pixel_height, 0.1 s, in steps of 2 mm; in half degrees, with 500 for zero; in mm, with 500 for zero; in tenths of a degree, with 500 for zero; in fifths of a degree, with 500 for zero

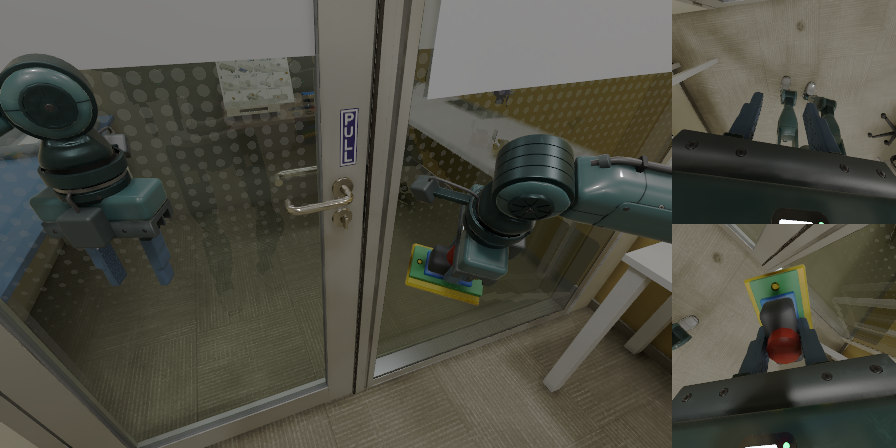R 176 329 345, -1 91 42, 29 -40 87, 33. L -241 284 280, 1 100 -1, 100 -1 1, 50. Base. Head 0 37. Camera 1404, 0 60 80, 100 0 0

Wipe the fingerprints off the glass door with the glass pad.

R482297518474510502467 L139272560 B500500500 E501500
